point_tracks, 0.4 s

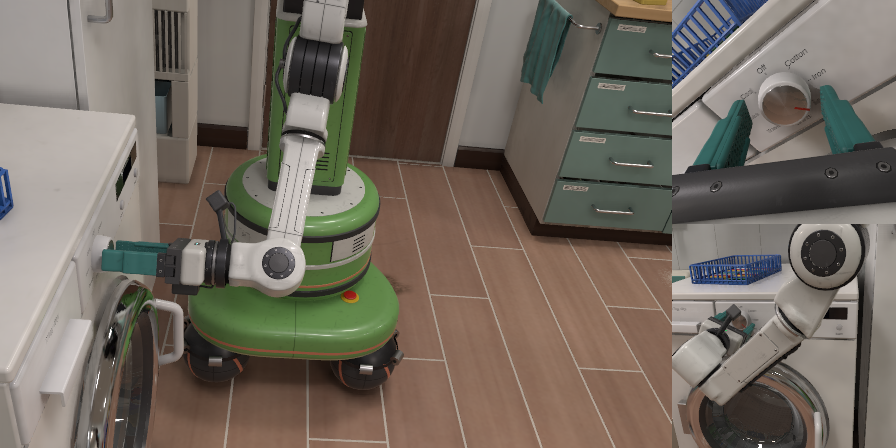R -304 44 953, -99 -8 -9, -7 -13 99, 66. Camera 1366, 11 -83 -54
0: (204.0, 261.1, 0.964)
1: (109.4, 260.2, 0.911)
2: (124.3, 249.3, 0.996)

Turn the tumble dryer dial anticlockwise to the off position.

0: (194.0, 259.8, 0.964)
1: (98.8, 259.2, 0.910)
2: (114.1, 248.5, 0.995)
